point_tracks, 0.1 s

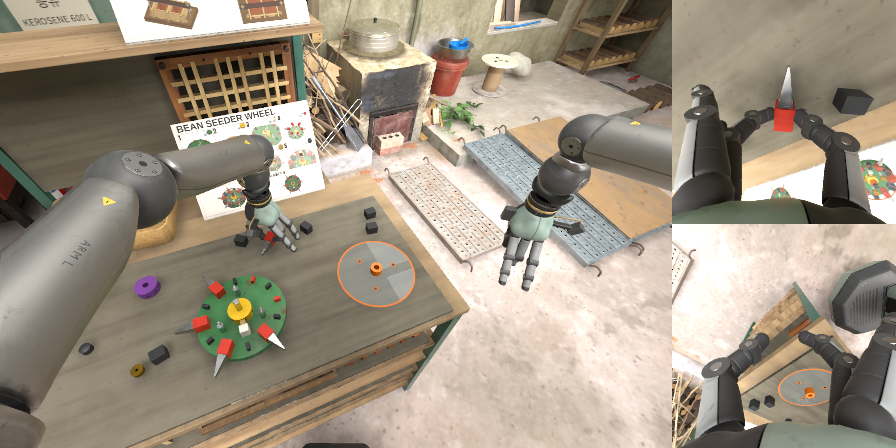R 416 65 722, 0 67 74, -29 71 -64, 33, tips 0 -26 145, 23 102 129, 0 25 146, -23 101 131. L -195 37 869, -1 66 75, -97 -18 14, 18, tips 0 19 144, 23 -85 143, 0 -17 146, -23 -78 145. Base. Head 0 48. Camera 725, 0 -67 -75
0: (532.0, 215.6, 0.633)
1: (506.6, 241.4, 0.739)
2: (508.4, 258.4, 0.705)
3: (0.000, -0.026, 0.145)
4: (0.023, 0.102, 0.129)
5: (0.000, 0.025, 0.146)
6: (-0.023, 0.101, 0.131)
10: (260.5, 206.9, 0.778)
11: (261.5, 234.5, 0.871)
12: (273.9, 237.0, 0.866)
13: (0.000, 0.019, 0.144)
14: (0.023, -0.085, 0.143)
15: (0.000, -0.017, 0.146)
16: (-0.023, -0.078, 0.145)
base: (0.000, 0.000, 0.000)
head: (0.001, 0.837)

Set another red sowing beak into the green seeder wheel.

0: (532.0, 215.7, 0.633)
1: (506.6, 241.4, 0.739)
2: (508.4, 258.5, 0.705)
3: (0.000, -0.027, 0.145)
5: (0.000, 0.024, 0.146)
6: (-0.023, 0.104, 0.128)
10: (258.1, 204.8, 0.762)
11: (262.6, 233.0, 0.856)
12: (268.9, 236.3, 0.848)
13: (0.000, 0.006, 0.139)
14: (0.023, -0.089, 0.140)
15: (0.000, 0.004, 0.137)
